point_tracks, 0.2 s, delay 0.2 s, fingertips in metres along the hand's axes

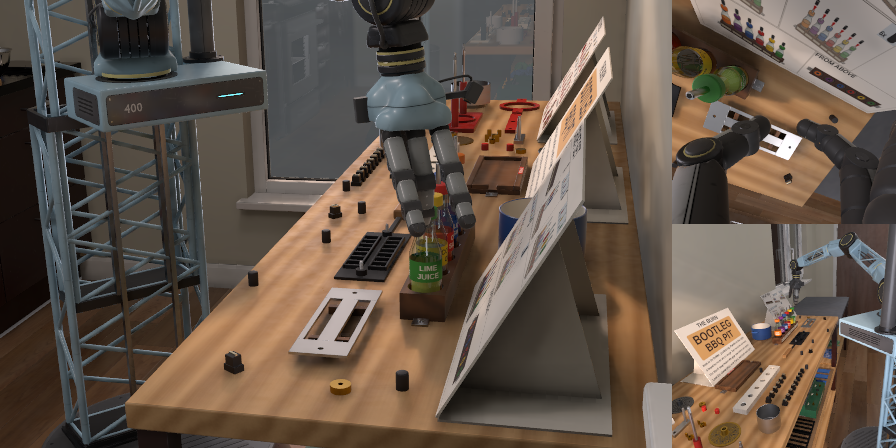R 103 -21 1275, 12 96 27, 18 24 -95, 29, tips 0 -27 176, 30 123 159, 0 25 178, -30 123 159. Base. Camera 546, -3 -95 -30
0: (405.6, 114.8, 1.243)
1: (410.0, 202.2, 1.298)
2: (419.7, 210.7, 1.252)
3 thumb: (0.000, -0.027, 0.176)
4 index: (0.030, 0.123, 0.159)
5 middle: (0.000, 0.025, 0.178)
6 ring: (-0.030, 0.123, 0.159)
base: (0.000, 0.000, 0.000)

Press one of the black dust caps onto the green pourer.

0: (388.7, 185.0, 1.189)
1: (406.4, 273.9, 1.237)
2: (404.3, 285.4, 1.190)
4 index: (0.030, 0.125, 0.156)
6 ring: (-0.030, 0.125, 0.158)
